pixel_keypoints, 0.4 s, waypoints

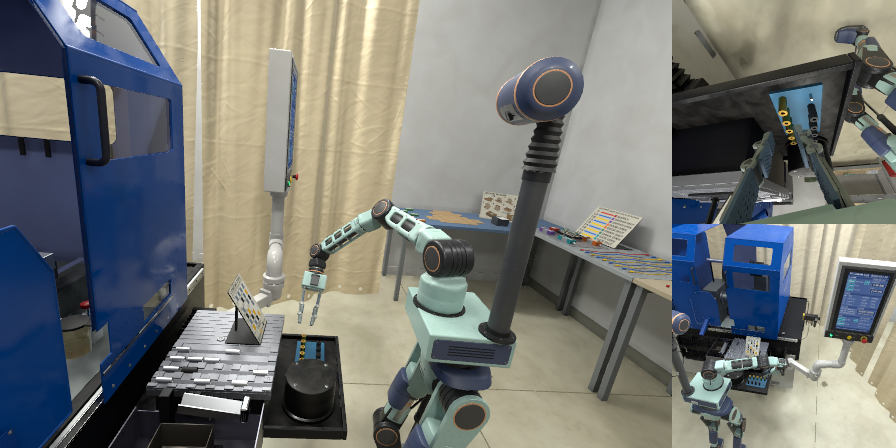R -117 376 1315, -17 90 -40, 97 22 9, 36. Base. Camera 1514, 9 -96 -26

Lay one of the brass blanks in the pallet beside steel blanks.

R476607530463647527476650519 B500500500
